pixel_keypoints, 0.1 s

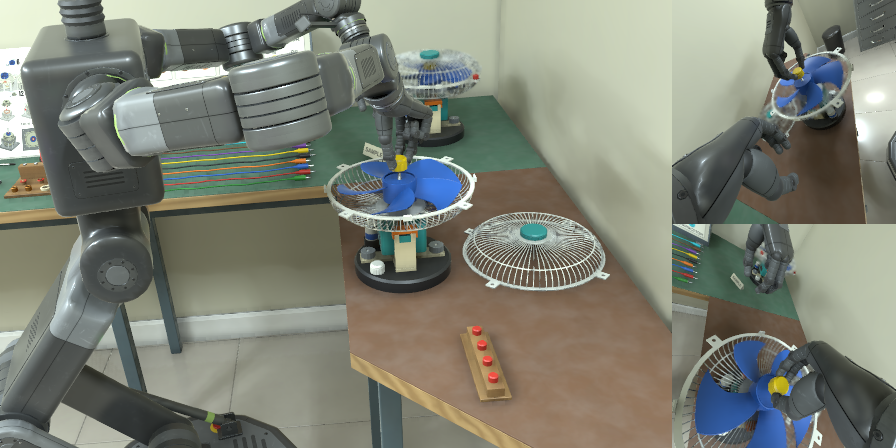R 105 -112 1198, 7 88 48, 55 -43 71, 21, tips 15 27 124, 23 64 125, 5 64 125, -10 43 56, -22 42 51. L 69 -229 1399, 8 88 47, -60 -34 73, 37, tips 15 -21 124, 24 -72 125, 6 -73 125, -10 -40 66, -21 -39 60. Camera 688, -7 -88 -47

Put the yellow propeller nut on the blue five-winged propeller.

R559299500557405504564396495t501518495i499491498m500492497r500500500l501499501 L530236500t500500500i500501500m500500500r500500500l500500500
